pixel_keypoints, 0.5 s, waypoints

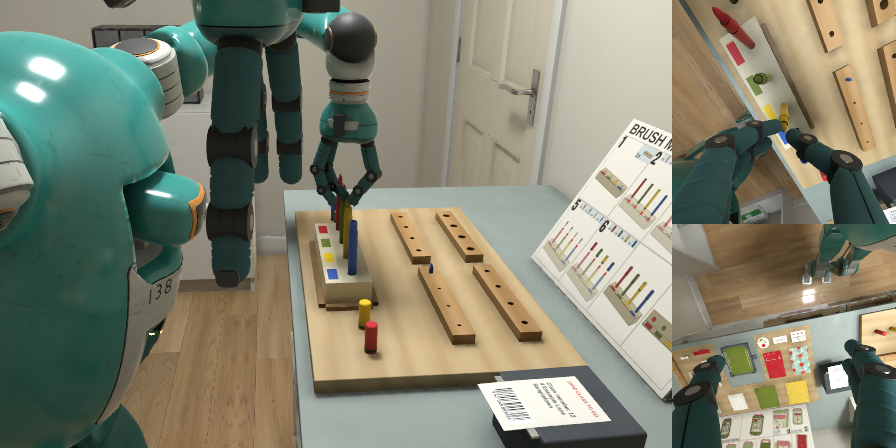R -45 -15 356, -1 93 38, 4 -37 93, 126, tips 0 -75 146, 12 74 147, -12 74 147. L 18 -45 973, -1 93 37, 91 16 -38, 9, tips 0 11 145, 12 -10 144, -12 -21 147. Base. Camera 493, 1 -93 -37

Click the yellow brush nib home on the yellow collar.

R412132500 L505322502517438499490432506t500511500i500490502 B500500500
